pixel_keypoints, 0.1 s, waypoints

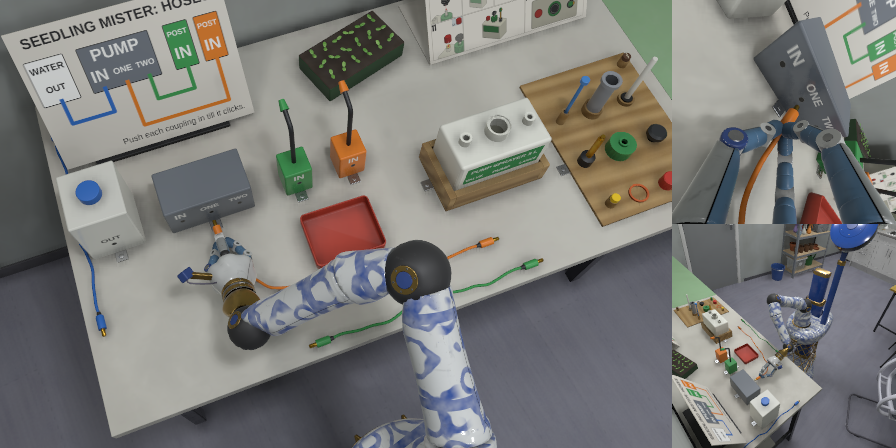R -226 38 1279, -32 -54 78, 72 -67 -16, 2, tips 0 -10 147, 5 2 145, -9 7 147. Base. Camera 1242, 2 -40 -91

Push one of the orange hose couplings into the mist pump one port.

R397578502382527501388519501t500505498i499499499m506495497 B500500500
